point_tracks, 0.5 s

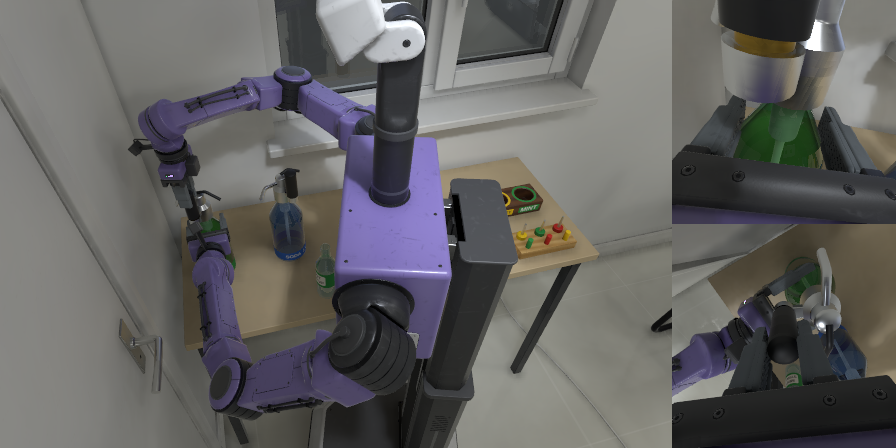R -350 -62 1114, 1 69 72, 3 -72 69, 28. L -343 -3 1252, -29 -58 76, 96 -22 19, 73. Base. Camera 1075, -2 -70 -72
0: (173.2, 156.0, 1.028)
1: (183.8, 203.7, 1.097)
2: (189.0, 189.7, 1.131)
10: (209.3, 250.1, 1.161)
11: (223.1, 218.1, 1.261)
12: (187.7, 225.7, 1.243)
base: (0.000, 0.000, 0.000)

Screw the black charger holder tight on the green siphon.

0: (173.4, 156.3, 1.027)
1: (181.9, 197.7, 1.112)
2: (190.8, 196.3, 1.115)
10: (209.2, 250.2, 1.161)
11: (221.5, 218.6, 1.261)
12: (189.3, 225.6, 1.245)
